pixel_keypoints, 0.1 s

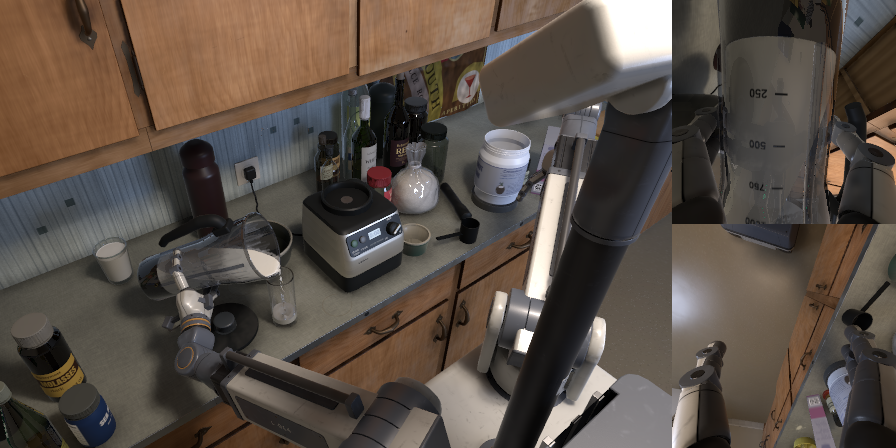R 521 -48 1182, 2 78 62, -80 -36 48, 126, tips 0 -75 146, 12 74 147, -12 74 147. L -327 98 1118, -23 -71 67, -42 -55 -72, 101, tips 0 54 147, 12 -64 146, -12 -64 146. Camera 944, -2 -78 -62

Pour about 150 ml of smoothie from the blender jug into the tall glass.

R727405500745485500684454500 L359625498342544503371577493t500478499i500528502m500529502
